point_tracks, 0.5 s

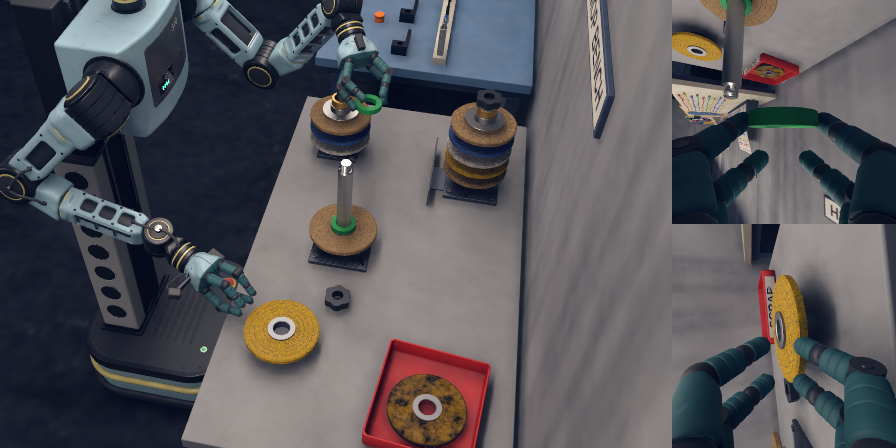R -186 155 1532, 80 58 -17, -23 56 80, 19, tips 19 -19 131, 19 16 130, -19 16 130, -19 -16 130. L 71 -261 1582, 27 94 -21, 95 -22 23, 50, tips 19 33 131, 19 -34 131, -19 -22 130, -19 22 130. Base. Camera 1291, 2 -69 -73
0: (196.2, 265.1, 1.552)
1: (243.7, 295.5, 1.516)
2: (241.0, 304.7, 1.547)
3: (0.019, -0.019, 0.131)
4: (0.019, 0.016, 0.130)
5: (-0.019, 0.016, 0.130)
6: (-0.019, -0.016, 0.130)
10: (353.4, 45.3, 1.607)
11: (385.1, 93.9, 1.590)
12: (353.2, 100.0, 1.574)
13: (0.019, 0.033, 0.131)
14: (0.019, -0.034, 0.131)
15: (-0.019, -0.022, 0.130)
16: (-0.019, 0.022, 0.130)
base: (0.000, 0.000, 0.000)

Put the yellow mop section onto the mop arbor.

0: (207.2, 275.1, 1.550)
1: (255.0, 308.5, 1.521)
2: (249.7, 317.5, 1.558)
3: (0.019, -0.021, 0.132)
4: (0.019, 0.021, 0.131)
5: (-0.019, 0.020, 0.131)
6: (-0.019, -0.021, 0.131)
10: (353.4, 45.5, 1.606)
11: (381.4, 94.9, 1.588)
12: (356.9, 99.6, 1.575)
13: (0.018, 0.018, 0.128)
14: (0.020, -0.011, 0.125)
15: (-0.019, -0.012, 0.127)
16: (-0.019, 0.013, 0.127)
